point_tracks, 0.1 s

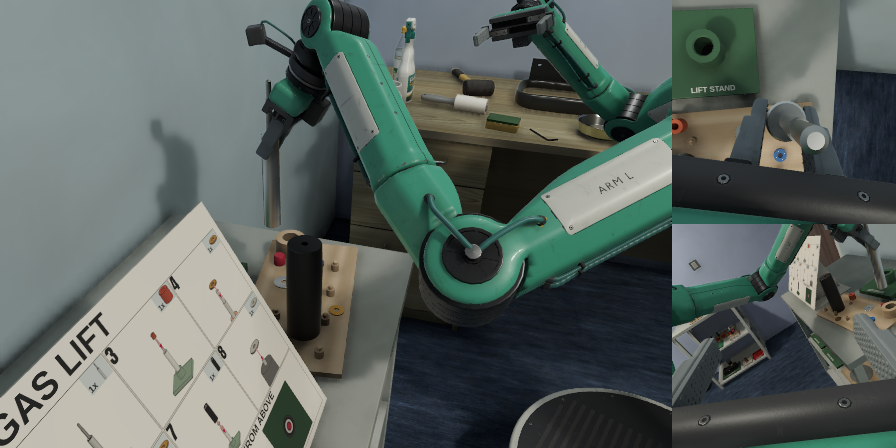R 333 -367 1055, -48 48 -73, -83 0 55, 110. L -101 -121 842, -48 66 58, 35 -46 82, 27. Camera 549, 4 -86 -50
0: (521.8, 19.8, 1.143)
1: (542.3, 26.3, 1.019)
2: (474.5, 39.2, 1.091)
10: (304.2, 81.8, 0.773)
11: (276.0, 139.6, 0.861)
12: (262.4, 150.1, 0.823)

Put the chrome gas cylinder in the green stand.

0: (521.7, 19.8, 1.143)
1: (542.2, 26.4, 1.019)
2: (474.4, 39.3, 1.091)
10: (279.6, 91.6, 0.738)
11: (248.9, 152.3, 0.820)
12: (238.1, 161.6, 0.789)
